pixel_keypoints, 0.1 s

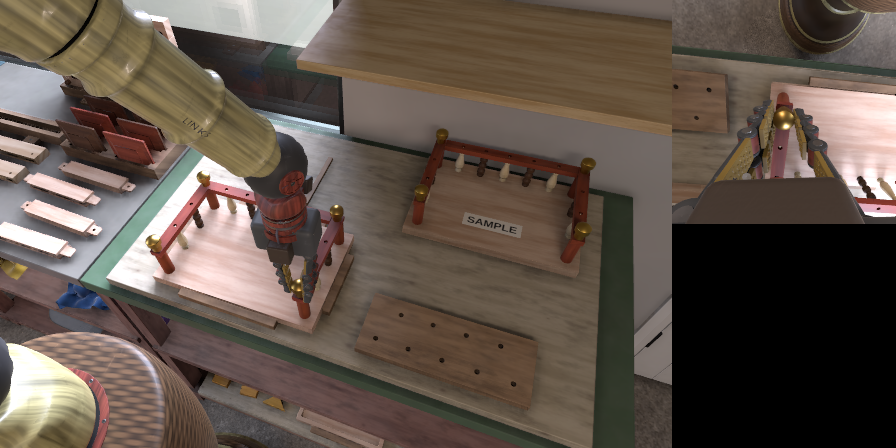R -64 102 794, 4 63 78, -97 -15 17, 24. Camera 1623, -5 -63 -77

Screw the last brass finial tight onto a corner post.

R453525499474601489450576509
